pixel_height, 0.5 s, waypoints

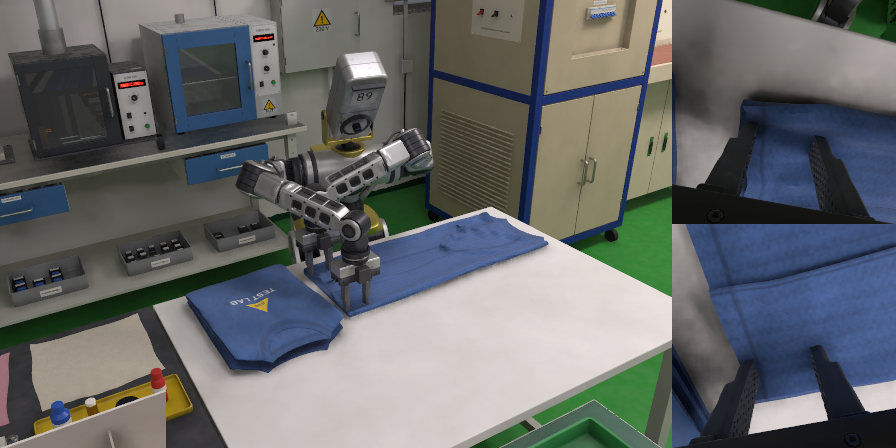R 21 838 1300, -1 100 0, 88 1 48, 44. L -73 836 1471, 0 100 0, 87 0 48, 44. Base. Camera 854, -1 43 90, 100 3 0

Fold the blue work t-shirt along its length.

R355303012501499500497 L319268015500500500497 B500500500
